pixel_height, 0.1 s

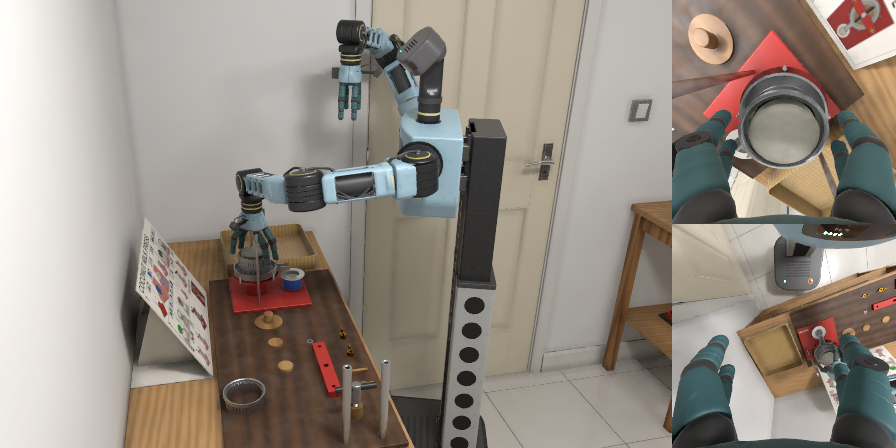R 45 441 1839, 0 100 0, -13 0 -99, 112, tips 19 -66 131, 19 66 131, -19 66 131, -19 -66 131. L -230 816 1650, 0 100 0, -85 0 53, 111, tips 19 64 131, 19 -63 131, -19 -63 131, -19 63 132. Base. Camera 967, 0 40 92, 100 -1 0

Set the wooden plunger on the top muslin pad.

R349109526 L253252151500500500501t500503500i500497500m500496499r500503499
